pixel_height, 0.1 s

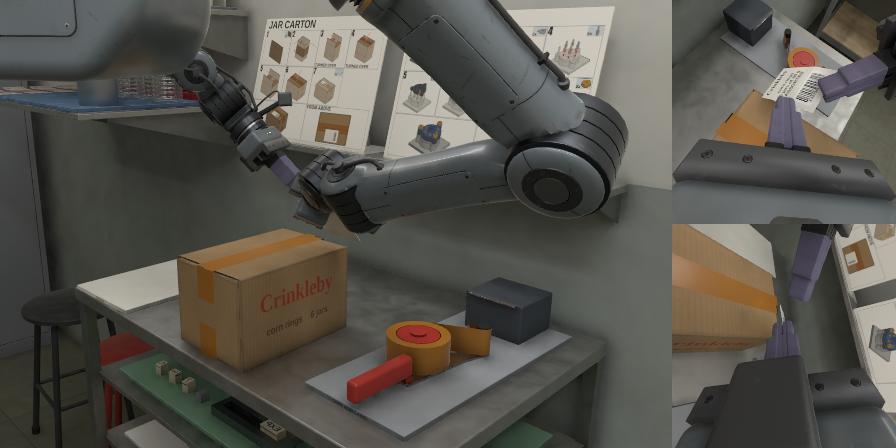R -35 254 1074, -13 37 92, 38 -84 39, 0. L -61 241 1145, 68 69 -23, -31 0 -95, 0. Base. Camera 525, 0 26 97, 100 -1 0

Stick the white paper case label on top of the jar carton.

R283202268500498500499 L299186285500500500501 B500500500
